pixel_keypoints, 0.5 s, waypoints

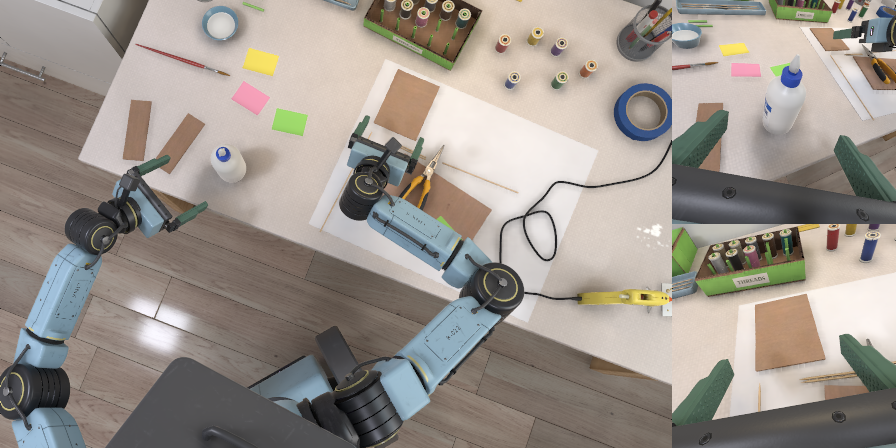R 117 -188 1514, 34 -65 68, 92 39 -8, 110. L -301 -78 1431, 65 -44 63, 64 76 -12, 110. Camera 1539, 0 -16 -99

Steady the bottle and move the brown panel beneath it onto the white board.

R532433478520360479579396479 L297478500
